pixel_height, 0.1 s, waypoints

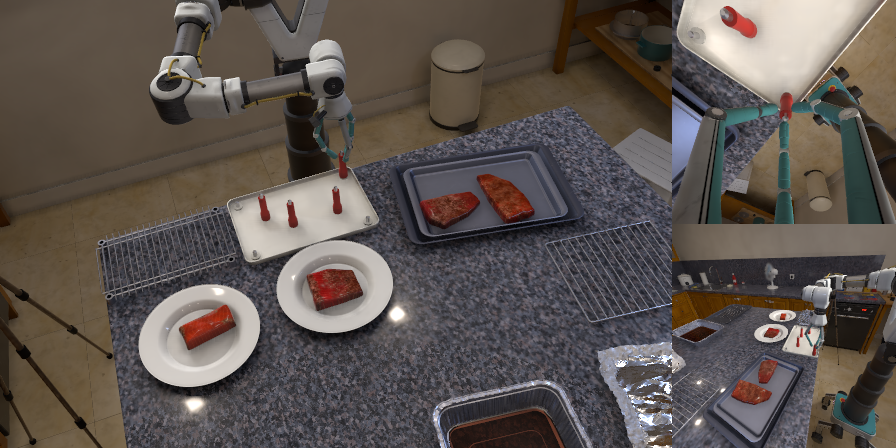R -68 1174 1350, 6 100 1, -42 2 91, 23, tips 0 -17 199, 17 9 199, -15 9 199. Base. Camera 1258, -5 73 68, 100 7 0

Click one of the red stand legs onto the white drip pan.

R339149124500500500509t500494500i504502500m497502500 B500499500
